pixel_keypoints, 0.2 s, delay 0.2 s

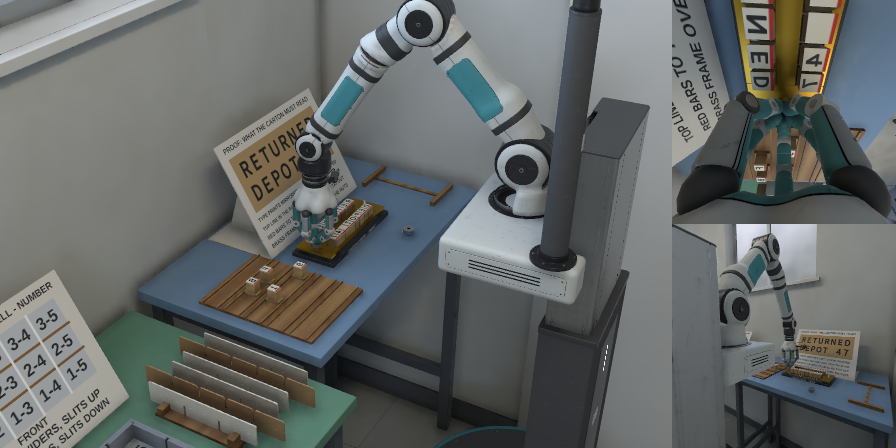R -47 32 2203, 1 85 52, 15 51 -84, 8, tips 0 -14 145, 10 -4 144, 6 8 144, -7 9 143, -10 -4 143. Base. Camera 1220, -1 -86 -51

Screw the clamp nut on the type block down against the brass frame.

R478454500485515500475524500t500497502i507499503m504506504r497505504l494498504 B500500500
